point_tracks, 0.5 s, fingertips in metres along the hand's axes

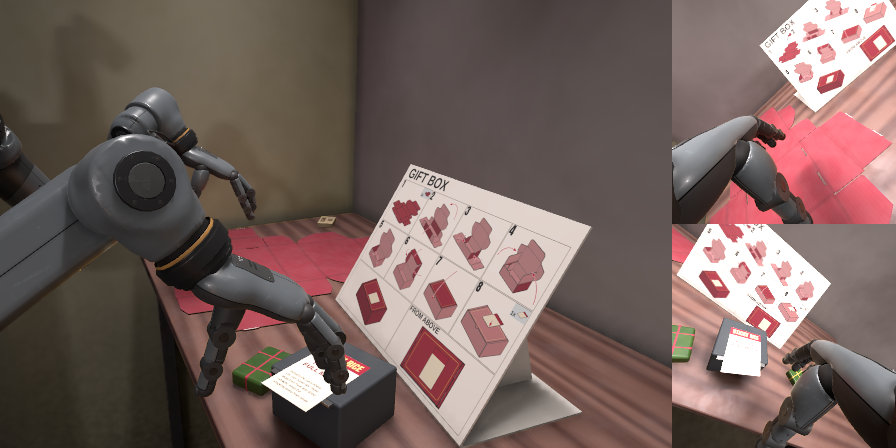R -65 144 476, -2 96 29, 95 -7 29, 96, tips 17 -13 122, 29 106 123, 6 107 125, -18 107 121. L -228 -20 956, -2 96 29, -95 7 -29, 96, tips 17 13 122, 29 -106 123, 6 -107 125, -18 -107 121. Base. Camera 429, 2 -96 -29
0: (264.4, 256.1, 0.440)
1: (206.1, 381.9, 0.459)
2: (325.1, 362.6, 0.493)
3 thumb: (0.017, -0.013, 0.122)
4 index: (0.029, 0.106, 0.123)
5 middle: (0.006, 0.107, 0.125)
6 ring: (-0.018, 0.107, 0.121)
10: (214.8, 151.4, 0.921)
11: (187.3, 214.9, 0.939)
12: (248.2, 210.9, 0.973)
13 thumb: (0.017, 0.013, 0.122)
14 index: (0.029, -0.106, 0.123)
15 middle: (0.006, -0.107, 0.125)
16 ring: (-0.018, -0.107, 0.121)
base: (0.000, 0.000, 0.000)

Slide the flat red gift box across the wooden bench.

0: (268.3, 250.2, 0.482)
1: (224.1, 367.6, 0.501)
2: (322.7, 343.8, 0.540)
3 thumb: (0.017, -0.003, 0.124)
4 index: (0.028, 0.096, 0.124)
5 middle: (0.006, 0.096, 0.125)
6 ring: (-0.017, 0.097, 0.121)
10: (223.7, 154.1, 0.950)
11: (201.6, 215.9, 0.975)
12: (255.9, 210.4, 1.003)
13 thumb: (0.017, 0.003, 0.124)
14 index: (0.028, -0.096, 0.124)
15 middle: (0.006, -0.096, 0.125)
16 ring: (-0.017, -0.096, 0.121)
